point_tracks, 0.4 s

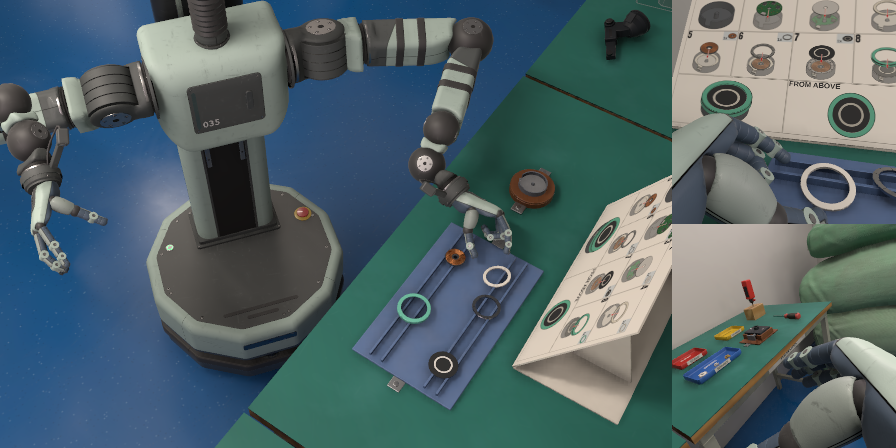R -405 29 1349, 80 59 10, -44 69 -58, 81, tips 13 -10 103, 18 89 104, 3 90 105, -11 90 102. L 285 49 1557, 12 99 -6, -97 13 19, 30, tips 13 -10 104, 13 -68 105, 5 -36 62, -9 -34 55. Base. Camera 2089, -1 -60 -80
0: (19.2, 196.3, 1.336)
1: (100.7, 219.5, 1.378)
2: (62.2, 263.6, 1.320)
3: (0.013, -0.010, 0.103)
4: (0.018, 0.089, 0.104)
5: (0.003, 0.090, 0.105)
6: (-0.011, 0.090, 0.102)
10: (481.0, 185.2, 1.564)
11: (475.9, 251.0, 1.562)
12: (503.1, 247.7, 1.552)
13: (0.013, -0.010, 0.104)
14: (0.013, -0.068, 0.105)
15: (0.005, -0.036, 0.062)
16: (-0.009, -0.034, 0.055)
base: (0.000, 0.000, 0.000)

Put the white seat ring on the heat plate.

0: (19.3, 196.1, 1.336)
1: (100.8, 219.3, 1.378)
2: (62.4, 263.4, 1.320)
10: (481.5, 186.2, 1.562)
11: (476.3, 252.2, 1.559)
12: (503.6, 248.9, 1.549)
13: (0.013, -0.011, 0.104)
15: (0.005, -0.037, 0.062)
